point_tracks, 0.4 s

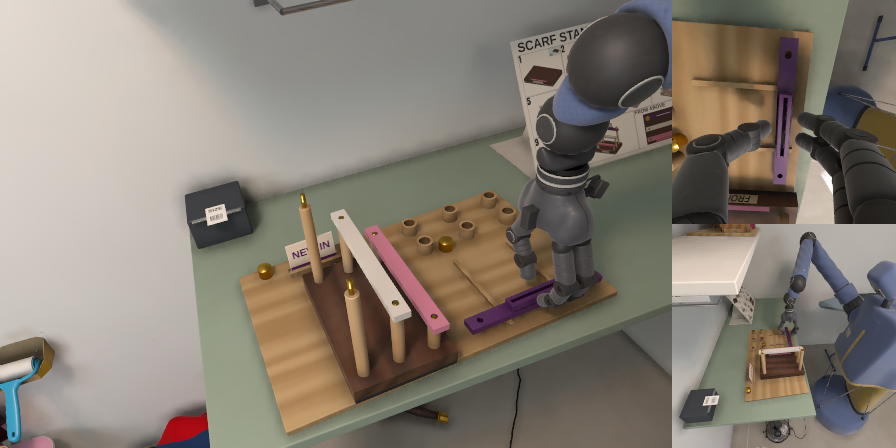R 312 86 705, 13 78 61, 36 53 -77, 33, tips 0 -28 176, 15 27 178, -15 27 178. Base. Camera 607, -12 -78 -62
0: (552.3, 217.1, 0.632)
1: (528.6, 268.9, 0.725)
2: (552.6, 290.6, 0.685)
3: (0.000, -0.028, 0.176)
4: (0.015, 0.027, 0.178)
5: (-0.015, 0.027, 0.178)
base: (0.000, 0.000, 0.000)

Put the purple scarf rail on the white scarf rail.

0: (549.5, 232.4, 0.649)
1: (526.6, 280.6, 0.743)
2: (550.1, 302.8, 0.702)
3: (0.000, -0.028, 0.177)
5: (-0.015, 0.026, 0.179)
